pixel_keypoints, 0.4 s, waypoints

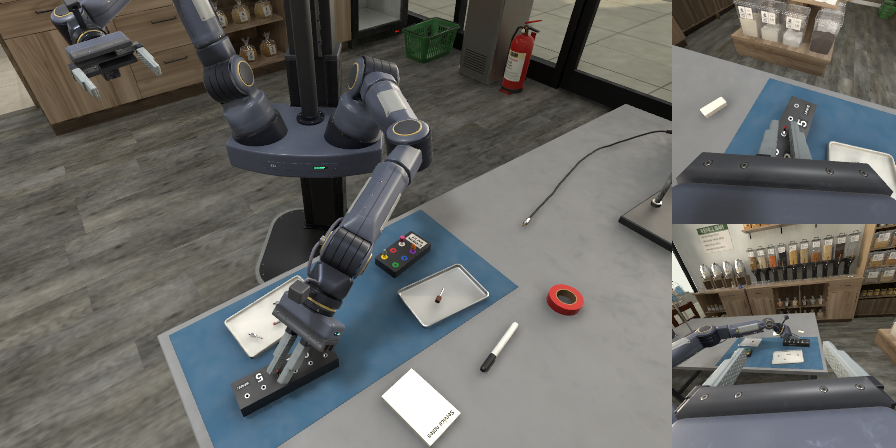R -397 -274 800, 66 63 -40, -74 50 -45, 110. L -92 243 702, -49 87 0, -75 -42 51, 15. Camera 701, -4 -73 -68

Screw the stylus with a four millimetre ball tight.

R262238500 L456609526432714496453720511
